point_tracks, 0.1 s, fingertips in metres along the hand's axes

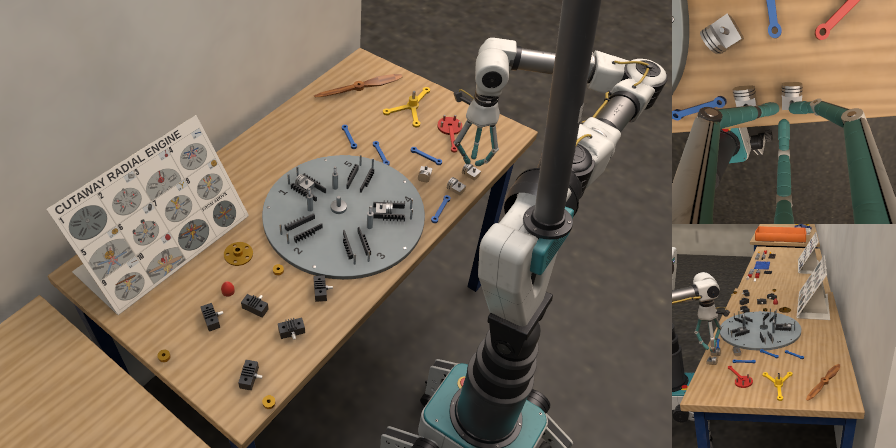R 373 -175 1834, 0 66 75, 96 -20 17, 15, tips 0 -14 200, 12 7 200, -12 7 200. Base. Camera 1346, -1 -65 -76
0: (479.6, 124.5, 1.743)
1: (466.4, 159.6, 1.831)
2: (478.4, 157.2, 1.837)
3 thumb: (0.000, -0.014, 0.200)
4 index: (0.012, 0.007, 0.200)
5 middle: (-0.012, 0.007, 0.200)
base: (0.000, 0.000, 0.000)

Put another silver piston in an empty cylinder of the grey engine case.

0: (482.3, 127.9, 1.760)
1: (469.2, 162.4, 1.848)
2: (481.1, 160.0, 1.854)
